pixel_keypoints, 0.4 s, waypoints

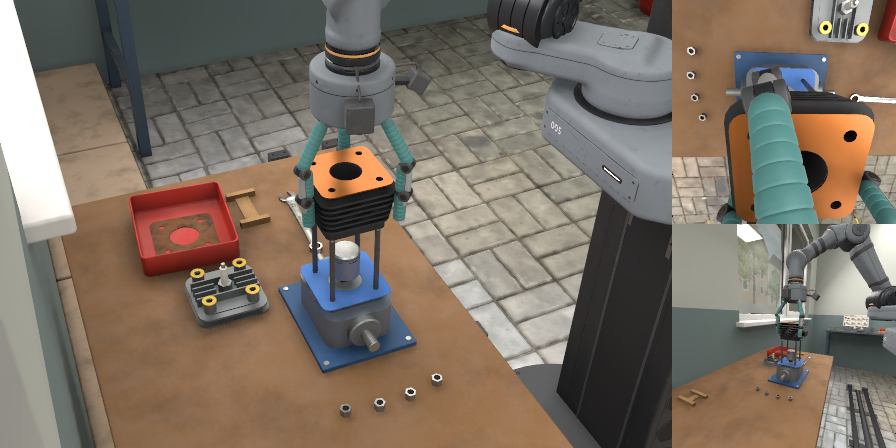R 19 -26 1104, 0 81 59, -92 -23 31, 116. Base. Camera 852, 0 -80 -61

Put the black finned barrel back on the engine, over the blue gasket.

R515406534558537534471504530
